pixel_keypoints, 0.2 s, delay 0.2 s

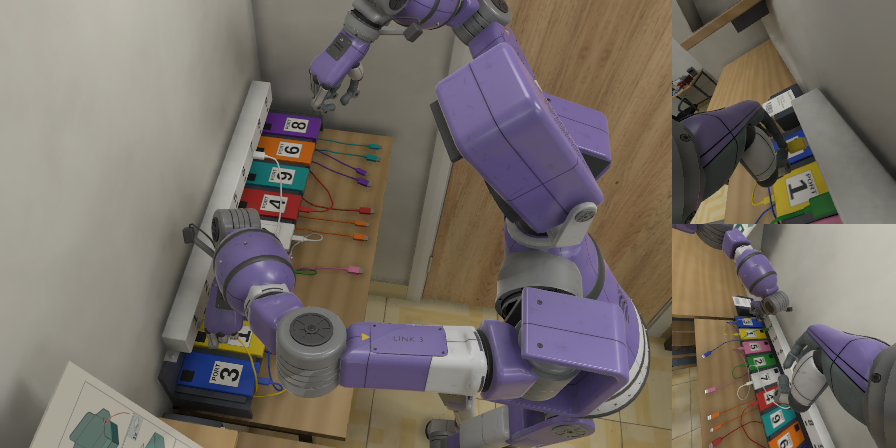R 2 -208 1145, 0 58 82, -81 48 -33, 4, tips 18 33 107, 18 61 108, 6 44 74, -10 40 66. L -212 196 1172, -12 53 84, 8 -84 54, 0, tips 15 -38 107, 19 -52 109, 6 -45 63, -10 -43 56. Base. Camera 2078, 0 -58 -82

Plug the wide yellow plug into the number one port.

R499246500504322500496328501t500500500i500500500m500499500r500500500 L375615500378649500376664500t504485490i503514489m500500500r500500500 B500500500
